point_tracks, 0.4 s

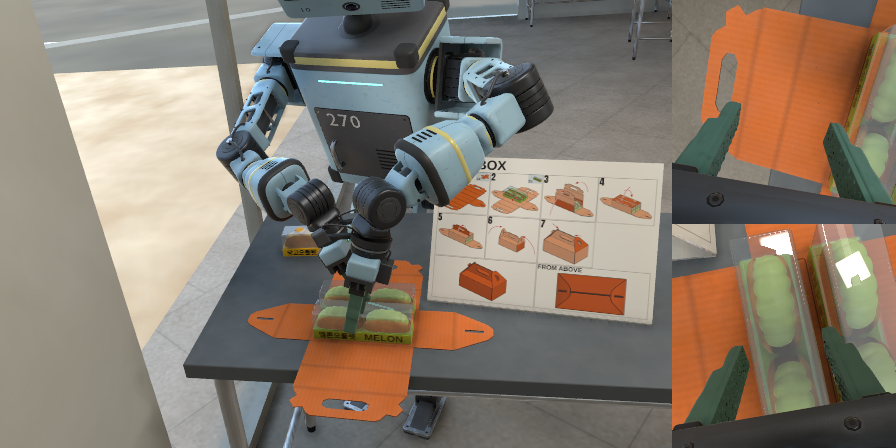R 61 128 1169, 53 82 21, -22 37 -90, 60. L 33 158 1007, -18 93 33, 22 -29 93, 68. Base. Camera 732, -9 -88 -47
0: (333.8, 237.8, 1.144)
1: (368.8, 277.4, 1.205)
2: (362.1, 296.0, 1.133)
10: (367.4, 251.4, 0.967)
11: (358.6, 303.9, 1.048)
12: (349.0, 326.0, 0.966)
base: (0.000, 0.000, 0.000)

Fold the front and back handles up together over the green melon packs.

0: (339.3, 230.1, 1.177)
1: (371.1, 279.0, 1.210)
2: (364.3, 285.8, 1.133)
10: (367.4, 251.1, 0.967)
11: (358.6, 303.7, 1.048)
12: (349.0, 325.8, 0.966)
